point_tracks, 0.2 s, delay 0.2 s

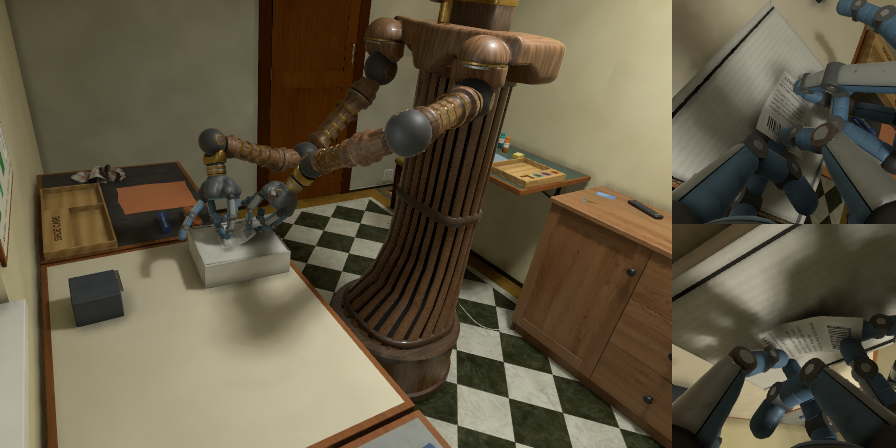R -342 29 1384, 12 99 7, 72 -3 -70, 0, tips 0 -7 177, -26 0 114, 0 11 180, -140 0 161. L -268 13 1415, -71 69 14, -60 -48 -64, 0, tips 0 4 175, -26 0 113, 0 -10 179, -139 0 161. Base. Camera 1568, 9 -88 -47
0: (218.6, 193.8, 1.375)
1: (222.2, 232.6, 1.391)
2: (225.8, 232.5, 1.377)
3: (0.000, -0.007, 0.177)
4: (-0.026, 0.000, 0.114)
5: (0.000, 0.011, 0.180)
6: (-0.140, 0.000, 0.161)
10: (276.1, 200.4, 1.398)
11: (247.6, 225.5, 1.409)
12: (252.2, 228.5, 1.421)
13: (0.000, 0.004, 0.175)
14: (-0.026, 0.000, 0.113)
15: (0.000, -0.010, 0.179)
16: (-0.139, 0.000, 0.161)
base: (0.000, 0.000, 0.000)

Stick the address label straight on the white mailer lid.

0: (218.6, 196.1, 1.379)
1: (222.0, 234.8, 1.395)
2: (225.6, 234.7, 1.381)
4: (-0.025, 0.000, 0.114)
5: (0.000, 0.010, 0.179)
6: (-0.139, 0.000, 0.161)
10: (276.2, 200.4, 1.398)
11: (247.6, 225.5, 1.408)
12: (252.3, 228.6, 1.422)
13: (0.000, -0.001, 0.172)
15: (0.000, 0.001, 0.172)
16: (-0.140, 0.000, 0.160)
